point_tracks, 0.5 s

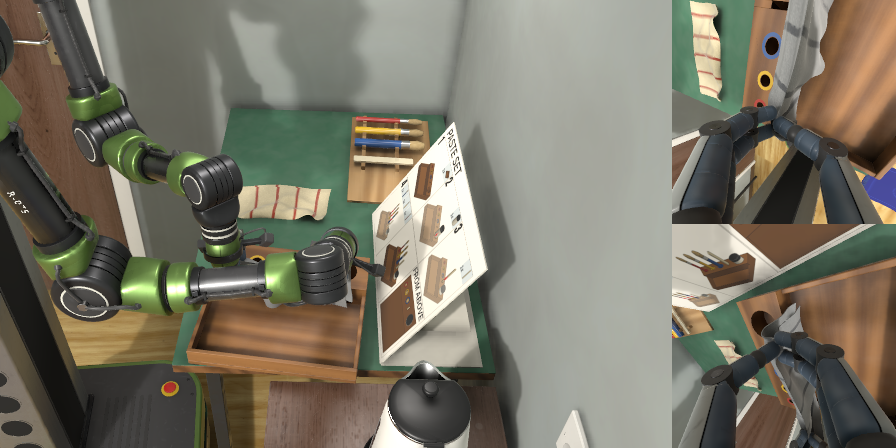R 4 94 1218, 2 37 93, -29 89 -34, 0, tips 0 -12 142, 12 -2 145, -12 -1 145. L -188 76 1230, 2 34 94, 5 94 -34, 0, tips 0 -3 142, 12 -16 145, -12 -16 145. Base. Camera 1017, 3 -74 -67
0: (335.9, 252.7, 1.107)
1: (338.8, 268.8, 1.222)
2: (335.7, 278.7, 1.215)
3: (0.000, -0.012, 0.142)
4: (0.012, -0.002, 0.145)
5: (-0.012, -0.001, 0.145)
10: (222.6, 243.5, 1.117)
11: (234.4, 268.8, 1.227)
12: (234.5, 258.5, 1.234)
13: (0.000, -0.003, 0.142)
14: (0.012, -0.016, 0.145)
15: (-0.012, -0.016, 0.145)
base: (0.000, 0.000, 0.000)

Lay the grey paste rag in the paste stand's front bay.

0: (331.2, 297.9, 1.110)
1: (333.7, 317.8, 1.220)
2: (330.5, 327.6, 1.210)
3: (0.000, 0.003, 0.135)
4: (0.012, -0.016, 0.137)
5: (-0.012, -0.015, 0.137)
10: (217.5, 287.9, 1.120)
11: (228.1, 317.0, 1.222)
12: (228.4, 306.8, 1.231)
13: (0.000, -0.017, 0.132)
14: (0.012, -0.003, 0.141)
15: (-0.012, -0.001, 0.139)
